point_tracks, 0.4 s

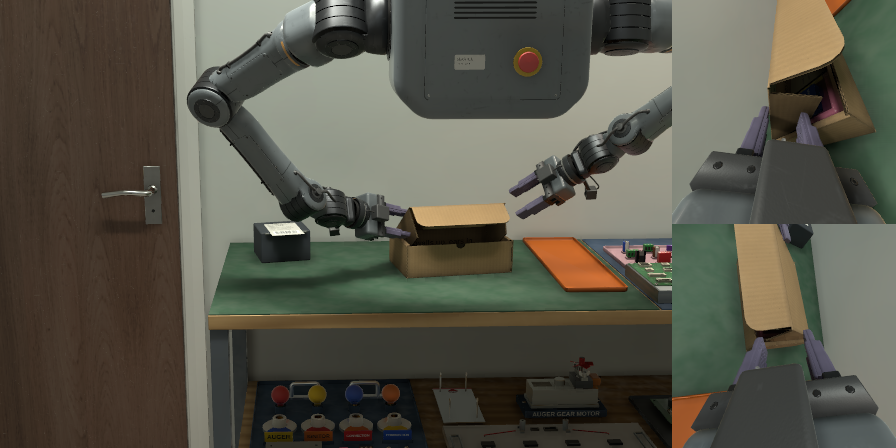R 414 -49 2154, -72 48 50, -13 -80 59, 53. L 151 -1 2179, 79 16 59, 0 96 -26, 41. Base. Camera 610, 0 -97 -23
0: (563.4, 174.0, 2.094)
1: (522.8, 214.1, 2.132)
2: (514.9, 188.6, 2.175)
10: (360.7, 214.0, 2.108)
11: (401.6, 235.7, 2.171)
12: (401.1, 209.9, 2.187)
base: (0.000, 0.000, 0.000)

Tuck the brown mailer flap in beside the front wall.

0: (529.1, 167.6, 2.063)
1: (489.3, 209.8, 2.097)
2: (481.7, 185.3, 2.143)
10: (360.7, 215.3, 2.107)
11: (401.5, 237.7, 2.170)
12: (401.1, 211.8, 2.187)
